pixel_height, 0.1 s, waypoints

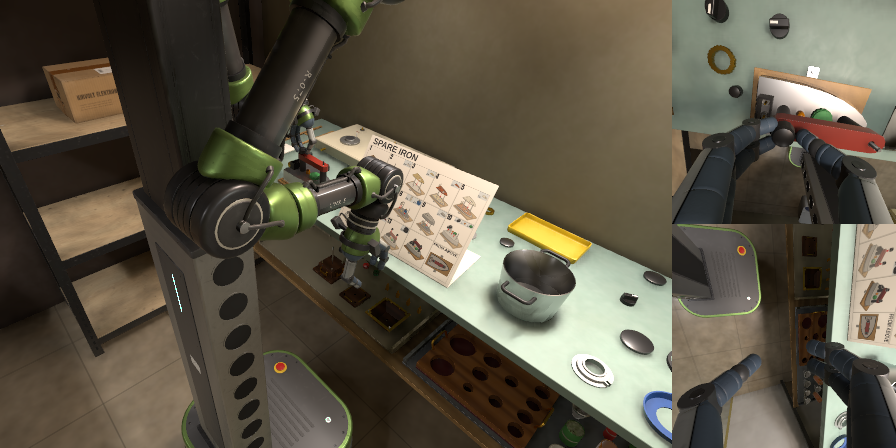R 97 611 669, 22 95 22, 67 -31 67, 49, tips 0 -34 146, 12 32 147, -12 32 147. L -89 629 1321, 0 100 0, 74 0 -67, 20, tips 0 21 146, 12 -16 148, -12 -16 147. Base. Camera 775, 3 59 81, 100 -4 0

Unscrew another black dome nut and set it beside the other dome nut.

R366271164500500500501t500500500i500500500m500500500 L302147146500473500481t500488496i500508496m500509496 B500500500
